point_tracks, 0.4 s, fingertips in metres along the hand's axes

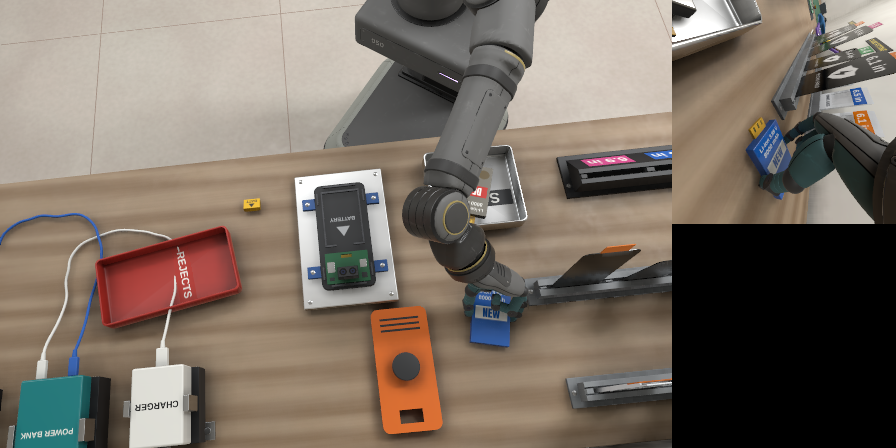R 224 128 769, -1 73 69, 99 12 -10, 32, tips 13 9 104, 14 69 105, 5 37 56. Camera 1588, -5 -35 -94
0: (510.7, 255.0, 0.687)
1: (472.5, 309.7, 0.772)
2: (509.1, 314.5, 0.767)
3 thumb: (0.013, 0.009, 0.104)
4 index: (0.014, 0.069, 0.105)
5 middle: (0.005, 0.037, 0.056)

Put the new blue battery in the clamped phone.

0: (515.3, 247.7, 0.662)
1: (479.6, 305.6, 0.747)
2: (506.7, 309.7, 0.743)
3 thumb: (0.014, 0.029, 0.101)
4 index: (0.015, 0.049, 0.102)
5 middle: (0.005, 0.037, 0.053)
